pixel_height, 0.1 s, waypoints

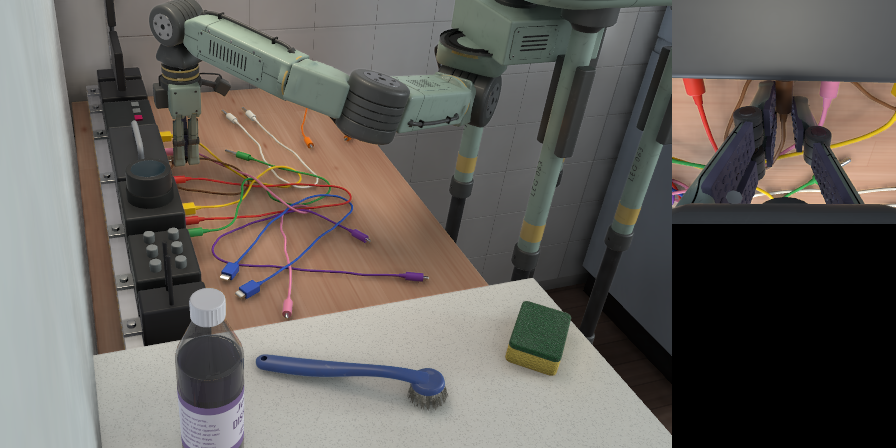R -232 656 1173, 0 100 0, -34 0 94, 12. Base. Camera 714, 4 56 83, 100 -7 0

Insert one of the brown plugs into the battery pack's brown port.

R181152057500500500488 B500500500
